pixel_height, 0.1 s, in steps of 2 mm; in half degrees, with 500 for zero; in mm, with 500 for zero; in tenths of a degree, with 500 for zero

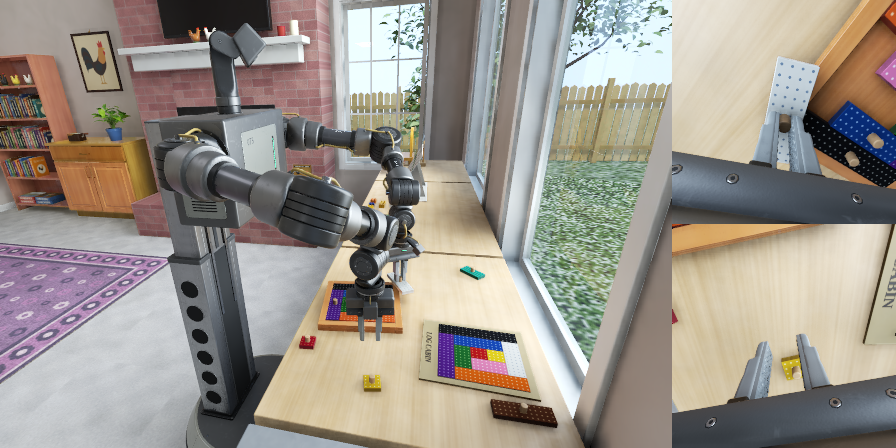R 62 578 705, 0 100 0, 100 0 -6, 28. L 185 591 998, 0 100 0, -96 1 -27, 12. Base. Camera 1382, -1 37 93, 100 4 0

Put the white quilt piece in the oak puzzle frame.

R370347399500499500500 L394281395500518500488 B500500500
